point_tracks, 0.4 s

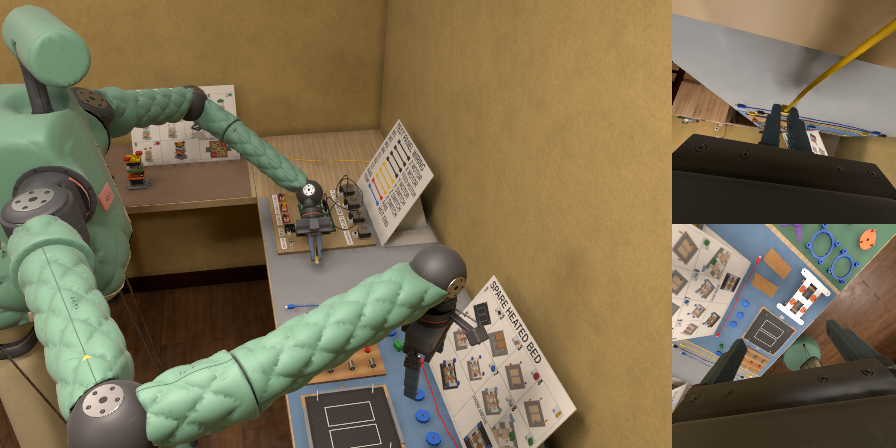R 153 247 1085, -2 82 56, -49 49 -72, 110. L -62 102 1982, 11 96 -24, 99 -8 14, 11. Base. Camera 1246, 2 -83 -56
0: (430.9, 314.8, 1.017)
1: (437.7, 342.9, 1.132)
2: (408.5, 392.1, 1.038)
10: (311.4, 218.8, 2.011)
11: (320.2, 255.0, 1.984)
12: (310.5, 255.8, 1.980)
base: (0.000, 0.000, 0.000)

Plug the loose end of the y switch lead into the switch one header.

0: (430.3, 314.5, 1.017)
1: (437.1, 342.7, 1.131)
2: (407.9, 391.9, 1.037)
10: (318.1, 184.9, 1.984)
11: (318.0, 223.0, 1.987)
12: (311.8, 222.5, 1.990)
